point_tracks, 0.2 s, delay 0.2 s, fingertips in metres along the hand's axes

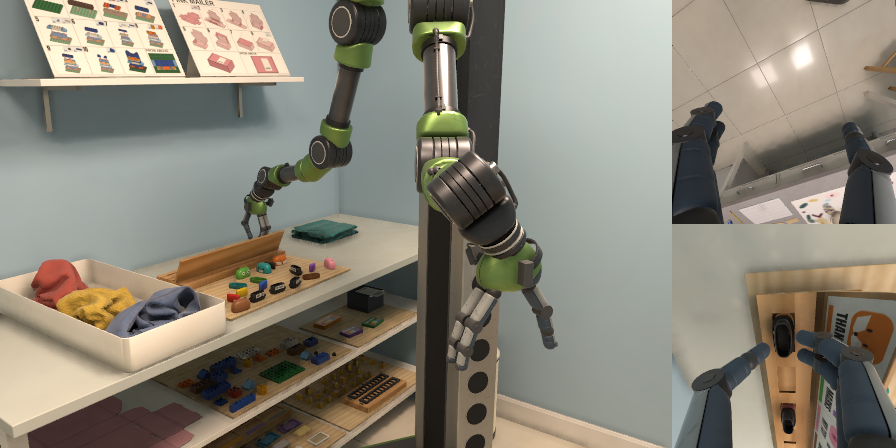R -290 45 2199, -4 96 28, 82 19 -54, 29, tips 0 -24 145, 12 22 147, -12 22 147. L 231 169 839, 1 97 23, 94 -9 33, 126, tips 0 75 145, 12 -74 147, -12 -74 147. Base. Camera 632, -1 -97 -23
0: (254.4, 203.2, 2.166)
1: (249.3, 234.2, 2.213)
2: (259.5, 236.9, 2.186)
3 thumb: (0.000, -0.024, 0.145)
4 index: (0.012, 0.022, 0.147)
5 middle: (-0.012, 0.022, 0.147)
10: (508.4, 262.4, 0.811)
11: (547.9, 338.1, 0.863)
12: (457.3, 355.0, 0.815)
13 thumb: (0.000, 0.075, 0.145)
14 index: (0.012, -0.074, 0.147)
15 middle: (-0.012, -0.074, 0.147)
base: (0.000, 0.000, 0.000)

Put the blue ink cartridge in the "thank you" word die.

0: (254.4, 191.2, 2.102)
1: (247.0, 225.0, 2.129)
2: (261.9, 225.2, 2.133)
3 thumb: (0.000, -0.025, 0.145)
4 index: (0.012, 0.023, 0.147)
5 middle: (-0.012, 0.024, 0.147)
10: (508.7, 262.8, 0.810)
11: (548.1, 338.5, 0.862)
12: (457.4, 355.4, 0.814)
